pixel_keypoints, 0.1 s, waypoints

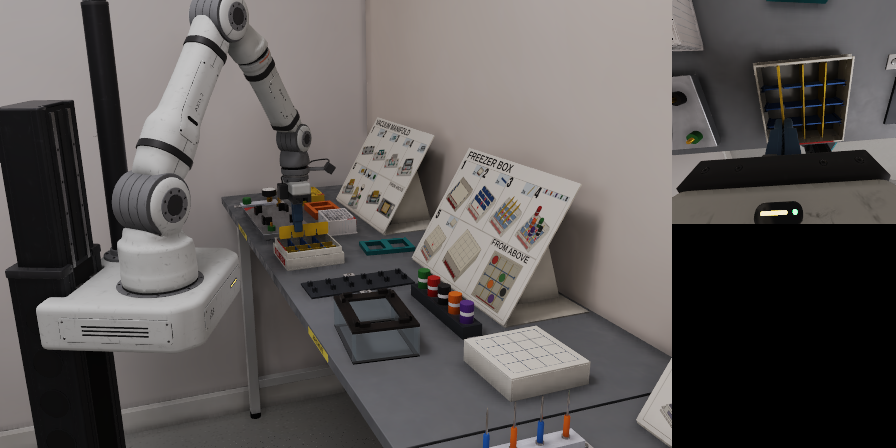R -96 8 1700, 3 96 27, 31 25 -92, 1. Base. Camera 1410, -3 -96 -28

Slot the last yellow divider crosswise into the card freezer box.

R459438500460506498462509502 B499500500
